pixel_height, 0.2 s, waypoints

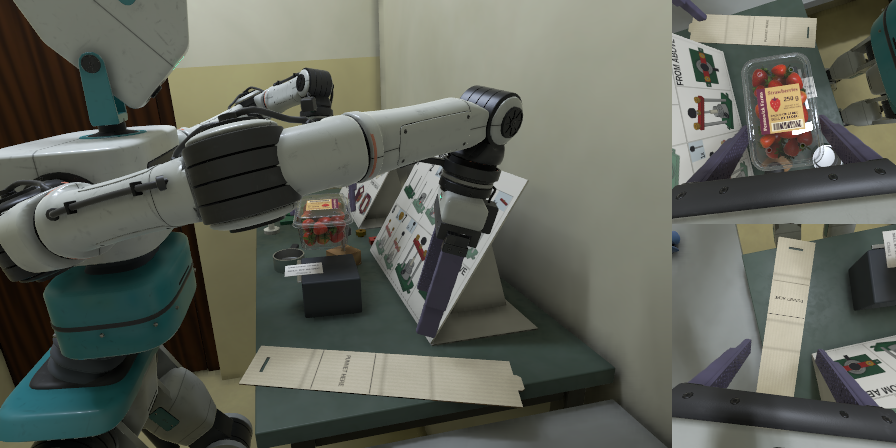R 108 300 522, -26 97 5, 19 0 98, 108. L -43 250 846, 1 94 -33, -100 0 -3, 112. Base. Camera 424, -2 32 95, 100 6 0

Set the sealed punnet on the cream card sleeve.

R426301124500500500500 L327220175499500499490 B499500500
